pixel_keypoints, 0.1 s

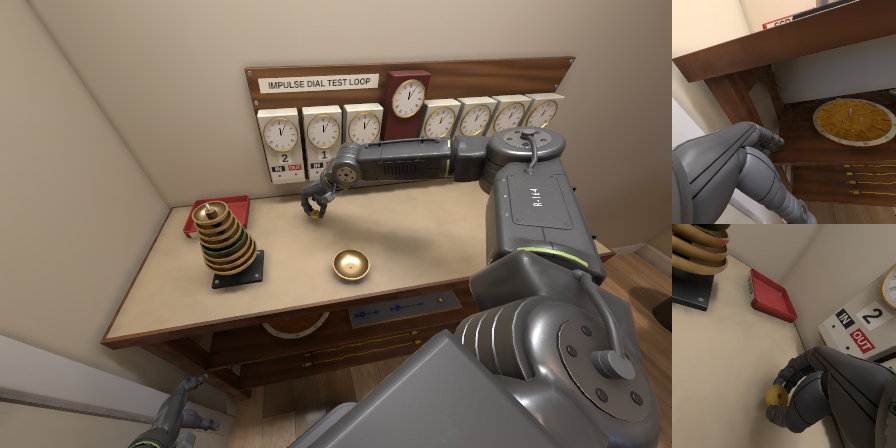R -60 -33 637, 0 71 70, -85 -36 37, 20, tips 13 20 104, 20 53 105, 5 53 105, -9 35 47, -18 36 43. L -273 379 479, 35 48 81, 60 55 -58, 81, tips 13 10 103, 18 -89 104, 3 -89 105, -11 -90 102, -24 -88 86. Base. Head -33 44. Camera 1311, 0 -71 -70

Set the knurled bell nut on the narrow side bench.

R477440536483493536475489527t501518495i498490497m499490496r500500500l500500500 L315779500 B500500500
